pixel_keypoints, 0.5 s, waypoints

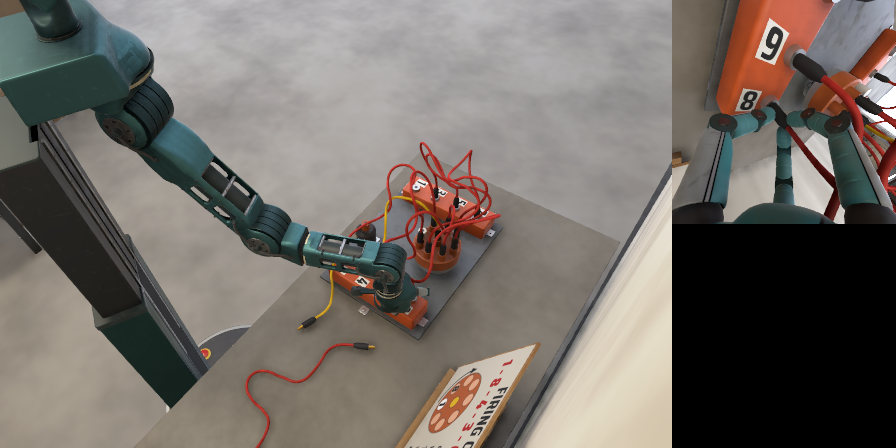R 185 163 1250, 48 10 87, 45 -88 -15, 14, tips 0 -21 152, 11 6 149, -10 6 148. Base. Camera 1180, -8 -64 -77

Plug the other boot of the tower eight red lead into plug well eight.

R555600498569611499579585497t500498500i512506505m487508505
